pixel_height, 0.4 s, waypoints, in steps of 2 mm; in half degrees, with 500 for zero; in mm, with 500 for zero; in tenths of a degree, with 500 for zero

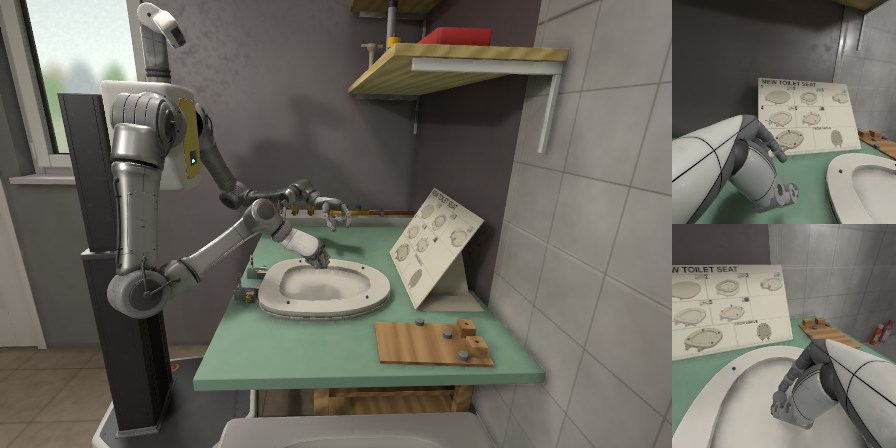R -37 413 932, 31 82 48, 84 0 -54, 8, tips 16 33 135, 17 66 136, 7 49 69, -11 46 61. L 24 380 1197, 27 71 -65, -96 27 -10, 21, tips 14 -26 134, 16 -77 135, 7 -47 80, -11 -43 71. Base. Camera 1281, 1 30 95, 100 -2 0

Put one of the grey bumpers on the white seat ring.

R305254428501493500492t501509497i501492497m500500500r500500500 L339225450500500500500t500501500i500500500m500500500r500500499 B500500500
